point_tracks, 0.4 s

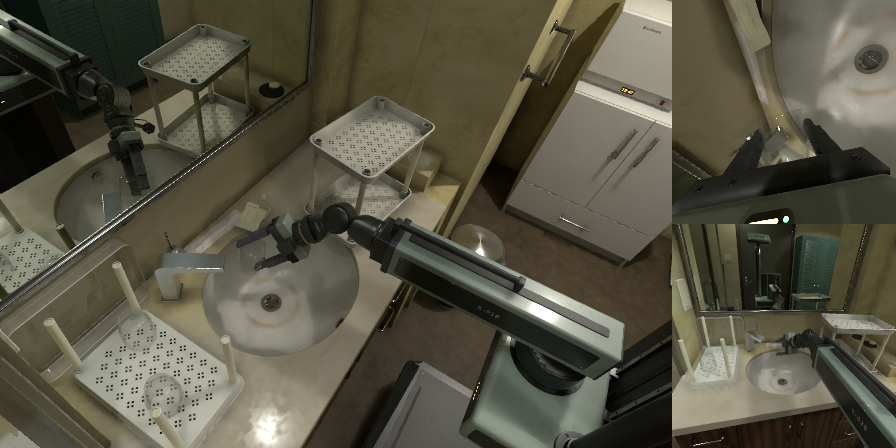R -213 76 1064, -87 35 36, 48 77 42, 67. Camera 1791, 12 -65 -75
0: (289.4, 237.1, 1.021)
1: (239.6, 240.3, 1.046)
2: (259.4, 266.0, 1.083)

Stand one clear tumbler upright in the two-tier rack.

0: (284.9, 235.1, 1.021)
1: (245.1, 222.3, 1.080)
2: (264.4, 241.6, 1.127)
